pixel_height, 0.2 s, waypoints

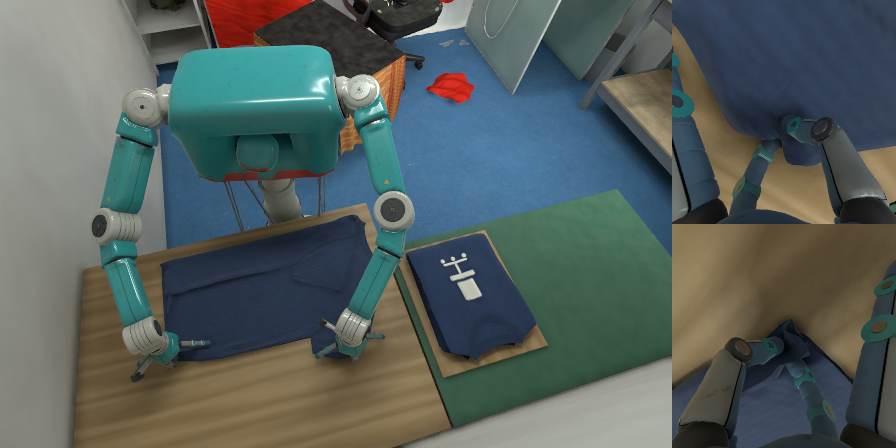R -458 1118 222, -2 100 -1, -30 0 95, 7, tips 0 -10 123, 93 0 112, 0 10 123, -95 0 110. L 42 1118 242, 0 100 -1, -28 1 96, 4, tips 0 6 123, 96 0 108, 0 -11 123, -96 0 109. Base. Camera 1132, 0 86 50, 100 0 0

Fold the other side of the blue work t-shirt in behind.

R174353009501500500493t500501499i503500497m500494500r498500499 L349346010501500500496t500498499i500500500m500504499r500500500 B500500500
